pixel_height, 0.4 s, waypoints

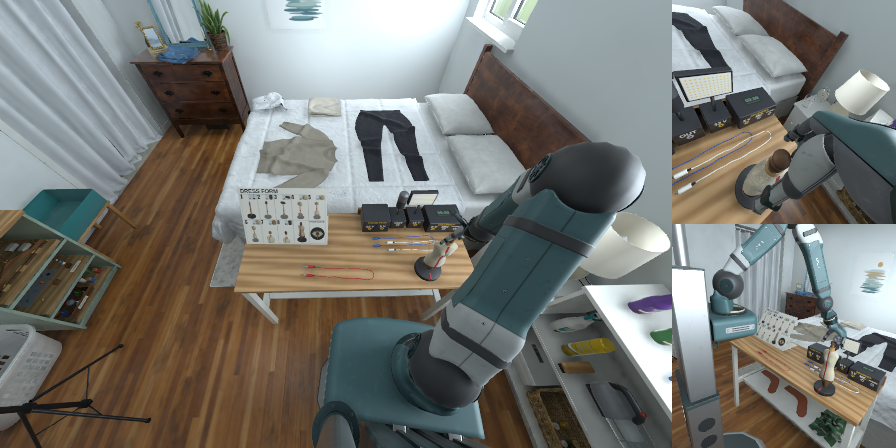R 444 728 453, -30 94 16, 86 20 46, 61, tips 15 -5 125, 17 99 126, 6 44 80. Base. Head 7 55. Camera 1019, 0 81 58, 100 0 0

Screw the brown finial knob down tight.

R452237292494500504497t501505499i499495499m500500495 B500500500
